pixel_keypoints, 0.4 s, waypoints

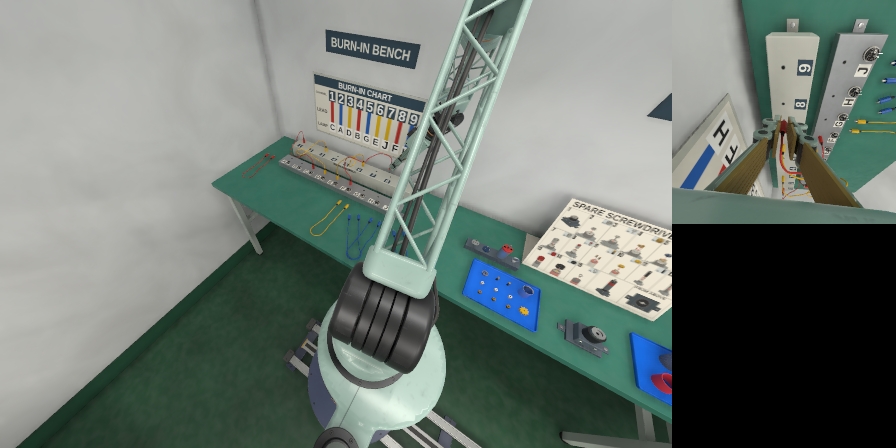R 296 -296 1127, -36 32 88, -66 58 -48, 12. Base. Camera 1648, 0 -63 -78

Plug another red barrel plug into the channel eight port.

R574398519559418515558420521 B500500500
